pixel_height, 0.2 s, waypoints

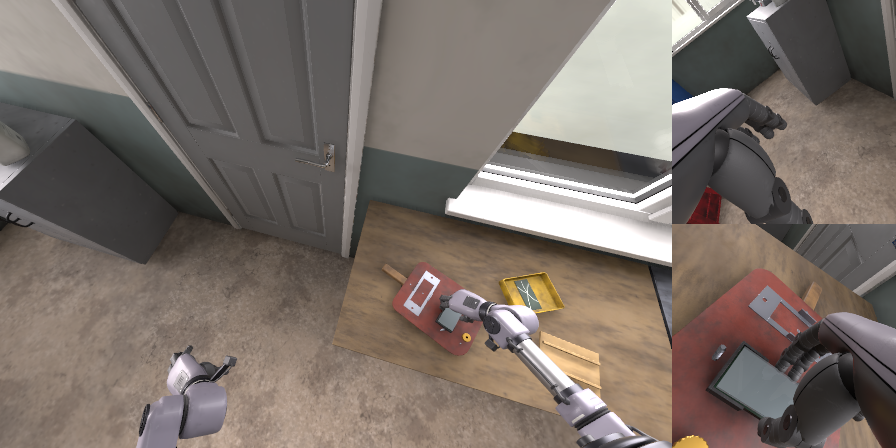R 396 904 128, 11 99 -1, -78 9 62, 47, tips 15 14 124, 23 77 126, 5 77 125, -12 42 59, -27 39 53. L -348 774 -18, -5 99 12, 92 9 -39, 96, tips 15 12 123, 26 -105 124, 5 -106 125, -16 -106 122, -40 -102 103. Base. Head -15 63. Camera 953, 0 89 45, 100 0 0

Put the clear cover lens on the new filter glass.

R452312047500500500486t500507500i500497500m500497499r500499501l500500500 L204361179 B500500500
